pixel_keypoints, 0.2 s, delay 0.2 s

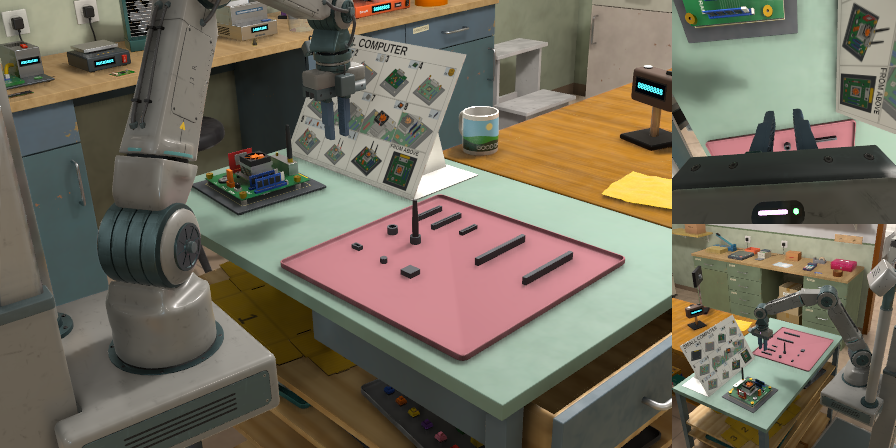R 2 -175 1525, 6 91 41, 81 -28 51, 22. Base. Camera 626, -6 -91 -41

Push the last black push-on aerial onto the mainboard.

R536295443530397444548388445 B500500500
